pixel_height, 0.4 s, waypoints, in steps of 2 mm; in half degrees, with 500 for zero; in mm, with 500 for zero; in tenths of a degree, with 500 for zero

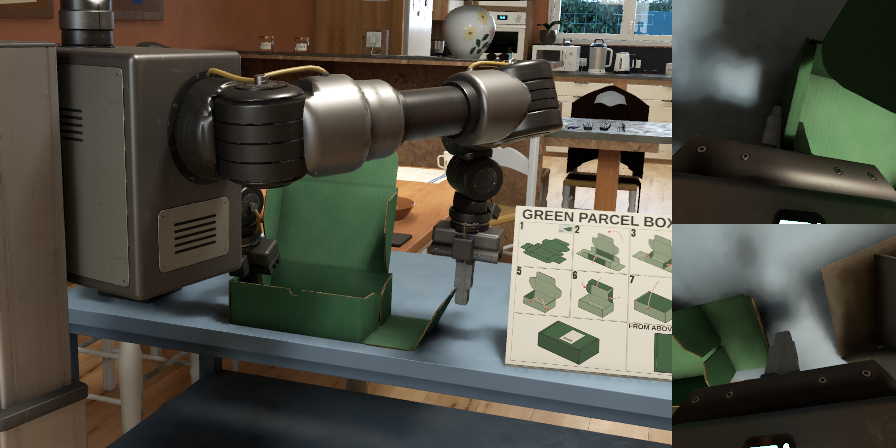R 221 440 1430, -3 100 6, 94 5 -35, 0. L -139 491 1562, 12 94 33, 94 0 -35, 9. Base. Camera 1314, 0 22 98, 100 -2 0

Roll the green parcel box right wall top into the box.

R442330405500500500501 L254299408504499499499 B500500500
